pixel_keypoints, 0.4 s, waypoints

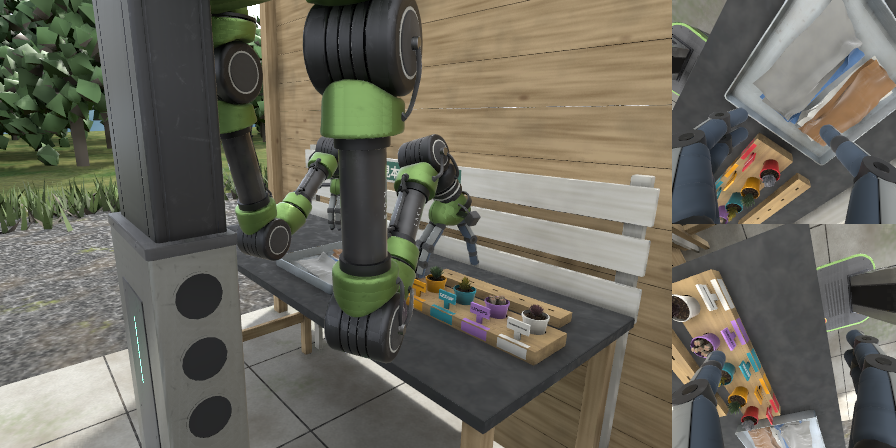R 230 82 903, 1 97 25, -91 11 -41, 126, tips 0 -75 145, 12 74 146, -12 74 146. L 15 -9 1350, 2 97 25, 32 -24 92, 79, tips 0 49 145, 12 -47 147, -12 -47 147. Base. Camera 1320, -1 -97 -25

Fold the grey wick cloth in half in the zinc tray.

R612474500t500500500i500500500m500500500 L503450514507503502502510527t500479500i500519499m500519499 B500500500
